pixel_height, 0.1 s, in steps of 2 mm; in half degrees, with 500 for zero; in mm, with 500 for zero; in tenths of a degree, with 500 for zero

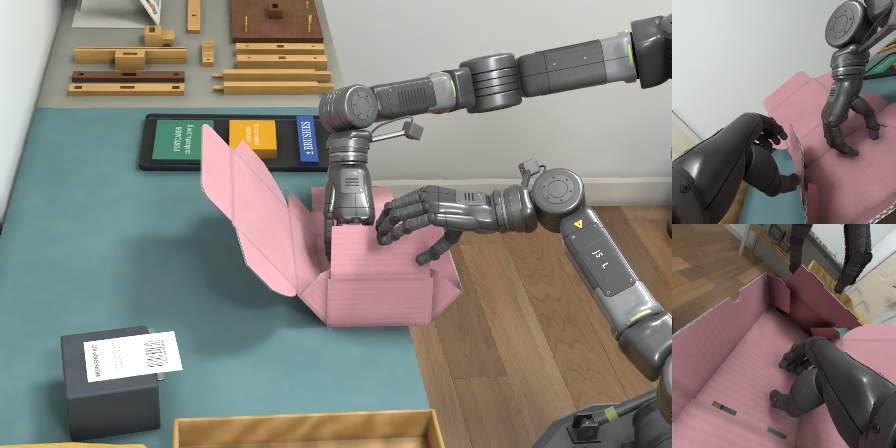R 81 925 1333, 0 100 -1, 9 -1 -100, 37, tips 16 23 123, 21 74 125, 4 76 125, -12 78 122, -27 80 109. L 141 820 1210, -58 82 4, 81 58 -6, 55, tips 12 -13 124, 21 -84 125, 4 -83 125, -12 -84 121, -28 -86 109. Base. Camera 1722, 3 55 84, 100 -5 0

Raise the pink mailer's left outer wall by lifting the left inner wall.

R355256393500500500506t499495501i500502501m500500501r500500500l500500500 L402250440500501500501t503501500i499500500m500500500r500501500l500500500 B500500500
